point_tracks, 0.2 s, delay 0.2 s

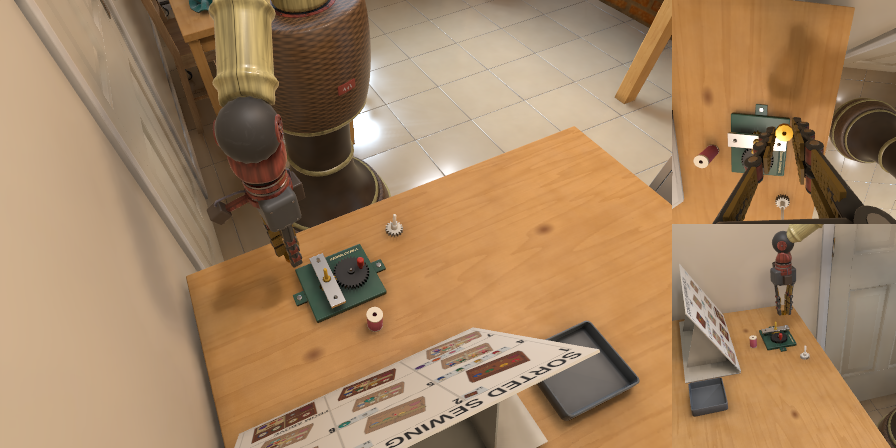R -81 48 755, 10 59 80, -51 -66 56, 24. Camera 714, -9 -60 -79
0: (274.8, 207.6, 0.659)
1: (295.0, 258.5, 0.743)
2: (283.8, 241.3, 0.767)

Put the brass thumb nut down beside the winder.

0: (251.1, 232.5, 0.684)
1: (266.4, 279.5, 0.768)
2: (269.9, 260.7, 0.792)
